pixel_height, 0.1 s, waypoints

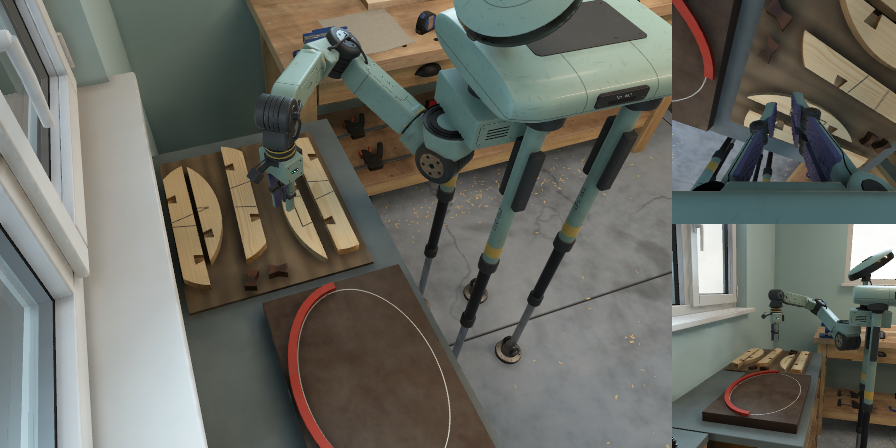R -110 906 850, 1 100 -1, -71 1 71, 18. Base. Camera 1097, 0 76 65, 100 -1 0

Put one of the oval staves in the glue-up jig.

R260196172500558500500 B500499500
